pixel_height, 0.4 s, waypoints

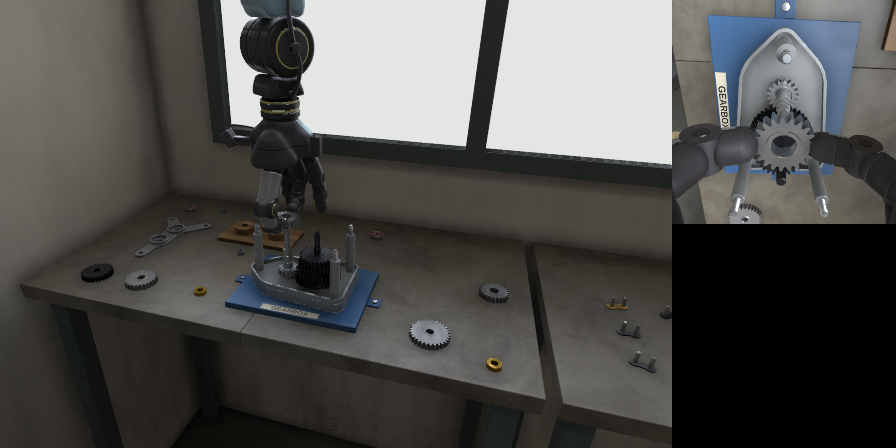R -81 326 696, 1 100 2, 30 -2 95, 35, tips 0 -30 158, 30 96 176, 0 28 159, -30 94 176. Camera 463, 0 43 90, 100 -1 0

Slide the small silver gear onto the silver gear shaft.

R286231114498500501486t500507497i500500500m500489496r500500500
